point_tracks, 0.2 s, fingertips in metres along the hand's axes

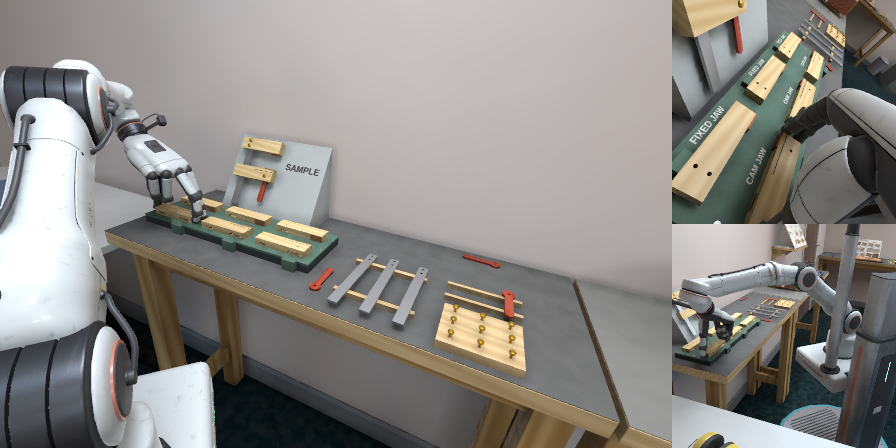R -419 -41 855, -4 90 43, 90 22 -38, 131, tips 21 -8 177, 34 144 178, 9 143 178, -14 61 79, -31 60 72. Base. Camera 392, 6 -91 -42
0: (168.2, 163.0, 0.804)
1: (156.5, 202.0, 0.884)
2: (197.4, 213.7, 0.827)
3 thumb: (0.021, -0.008, 0.177)
4 index: (0.034, 0.144, 0.178)
5 middle: (0.009, 0.143, 0.178)
6 ring: (-0.014, 0.061, 0.079)
7 little: (-0.031, 0.060, 0.072)
base: (0.000, 0.000, 0.000)

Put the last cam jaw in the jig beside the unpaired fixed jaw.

0: (168.1, 163.0, 0.804)
1: (156.2, 201.9, 0.884)
2: (197.5, 213.7, 0.827)
3 thumb: (0.021, -0.009, 0.177)
4 index: (0.034, 0.145, 0.178)
5 middle: (0.009, 0.144, 0.178)
6 ring: (-0.015, 0.061, 0.080)
7 little: (-0.031, 0.059, 0.073)
